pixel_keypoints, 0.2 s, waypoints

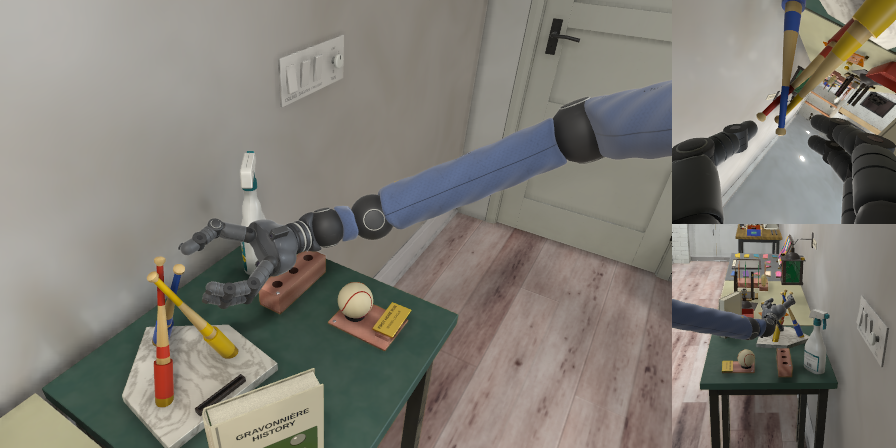R -220 75 848, -76 26 -60, 54 77 -35, 69, tips 0 -47 177, 15 45 178, -15 44 179. Base. Camera 758, 1 -83 -56

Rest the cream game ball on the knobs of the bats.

R448532525374519533407604518t500482500i500519500m500519500 B500500500
